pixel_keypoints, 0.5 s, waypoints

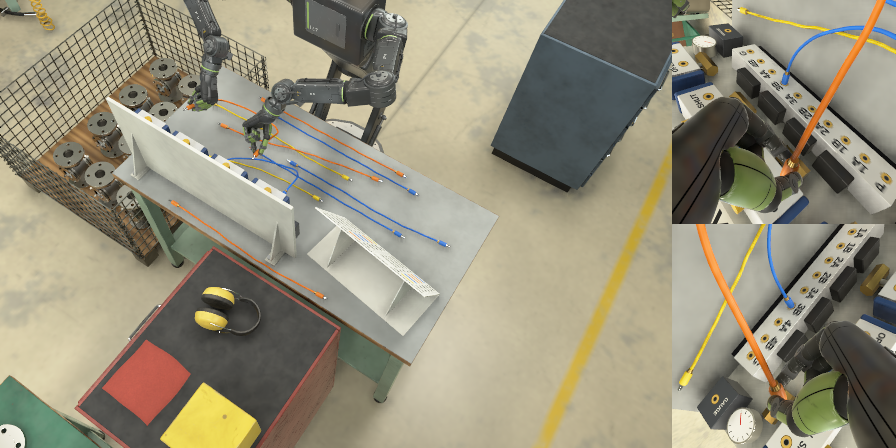R -489 -406 1950, -81 41 42, 49 87 9, 1, tips 15 36 124, 16 60 125, 7 45 62, -10 43 56, -22 41 51. L -253 -238 1849, -10 97 22, 81 21 -55, 2, tips 15 -35 124, 16 -59 125, 7 -45 63, -10 -43 56, -22 -42 51. Base. Camera 2550, 3 -48 -88

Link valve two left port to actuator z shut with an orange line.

R361288486337319484340324484t502517494i503483494m500500500r500500500l501499501 L409359544406413546403411543t502481493i503519492m500500500r500500500l501501501 B500500500
